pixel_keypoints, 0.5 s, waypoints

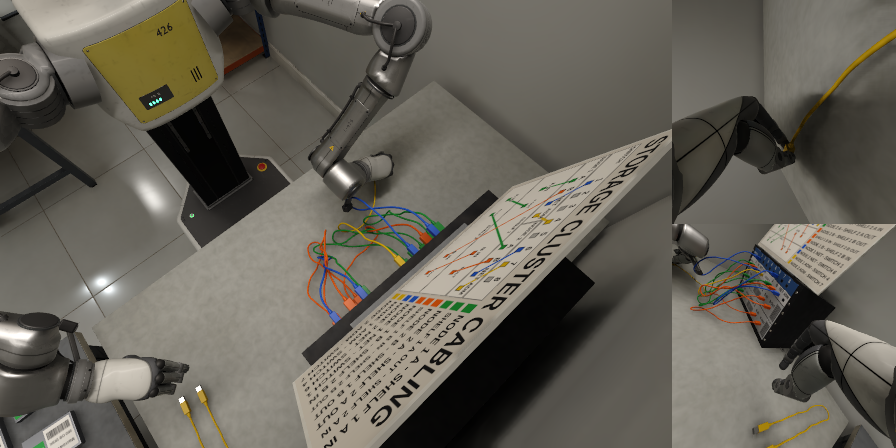R -319 286 695, 26 33 91, 97 -5 -25, 8, tips 16 34 134, 17 68 135, 7 47 80, -11 43 71. L 112 -181 1049, -8 -38 92, -99 12 -4, 0, tips 16 -38 135, 17 -61 136, 7 -48 68, -11 -45 61. Base. Camera 941, -1 -38 -93

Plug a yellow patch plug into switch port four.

R291718500332713501346714499t500500500i500501500m500501500r500500499 L542418430535402438538403438t502481493i503519493m500500500r500499499 B500500500
